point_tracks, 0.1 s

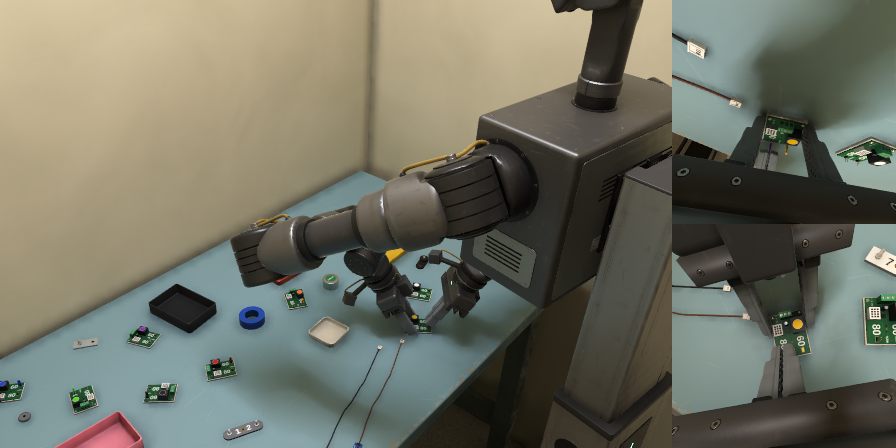R 210 209 1385, -50 71 49, 6 -53 84, 2. L 165 217 1405, 50 74 44, 5 -54 84, 44. Base. Camera 954, 1 -84 -54
0: (463.7, 281.8, 1.327)
1: (431.1, 321.6, 1.376)
2: (430.4, 315.1, 1.395)
10: (384.2, 282.4, 1.352)
11: (408.6, 310.9, 1.432)
12: (409.9, 330.0, 1.378)
base: (0.000, 0.000, 0.000)

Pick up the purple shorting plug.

0: (464.0, 279.7, 1.325)
1: (431.3, 319.6, 1.374)
2: (430.6, 313.6, 1.391)
10: (384.4, 283.8, 1.354)
11: (408.5, 313.7, 1.430)
12: (409.6, 329.9, 1.385)
